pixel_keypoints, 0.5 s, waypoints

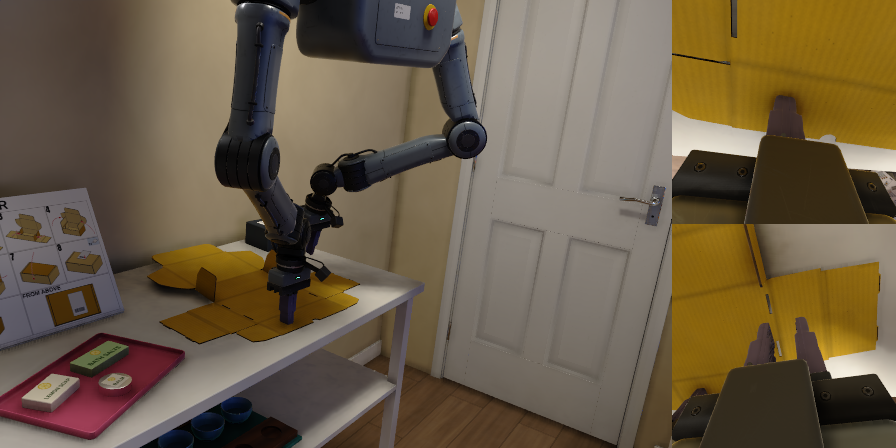R -83 70 1636, -26 88 40, 64 -15 76, 26. L -115 218 1426, -9 96 26, 64 -15 76, 0. Base. Camera 610, 9 -96 -26

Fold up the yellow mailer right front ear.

R513499510506564506511562494 L454568500454638502446642498 B500500500
